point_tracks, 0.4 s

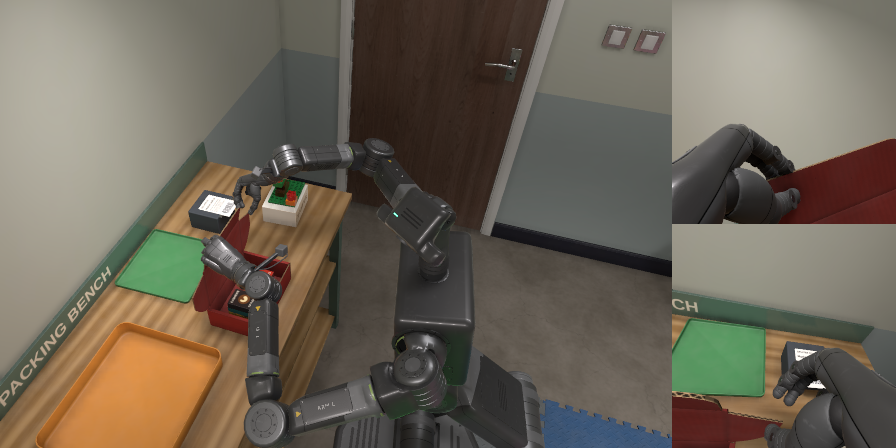R -268 -49 1594, -23 86 45, -79 -44 43, 26, tips 15 26 124, 24 67 125, 6 67 125, -10 40 66, -22 39 60. L -318 59 1404, -47 -6 88, 63 68 38, 0, tips 17 -38 124, 24 -55 126, 6 -51 124, -9 -41 57, -21 -40 52. Base. Camera 1311, 2 -71 -70
0: (251.2, 169.9, 1.540)
1: (250.4, 209.8, 1.584)
2: (239.2, 203.2, 1.604)
3: (0.015, 0.026, 0.124)
4: (0.024, 0.067, 0.125)
5: (0.006, 0.067, 0.125)
6: (-0.010, 0.040, 0.066)
7: (-0.022, 0.039, 0.060)
10: (226.7, 250.4, 1.298)
11: (216.1, 248.2, 1.408)
12: (210.5, 243.1, 1.400)
13: (0.017, -0.038, 0.124)
14: (0.024, -0.055, 0.126)
15: (0.006, -0.051, 0.124)
16: (-0.009, -0.041, 0.057)
17: (-0.021, -0.040, 0.052)
base: (0.000, 0.000, 0.000)

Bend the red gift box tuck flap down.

0: (251.1, 169.9, 1.540)
1: (250.3, 209.8, 1.584)
2: (239.1, 203.2, 1.604)
3: (0.015, 0.026, 0.125)
6: (-0.010, 0.041, 0.066)
7: (-0.021, 0.039, 0.060)
10: (238.1, 259.9, 1.311)
11: (221.4, 252.0, 1.413)
12: (216.9, 246.7, 1.403)
13: (0.016, -0.050, 0.119)
14: (0.022, -0.044, 0.123)
15: (0.006, -0.048, 0.123)
16: (-0.010, -0.042, 0.056)
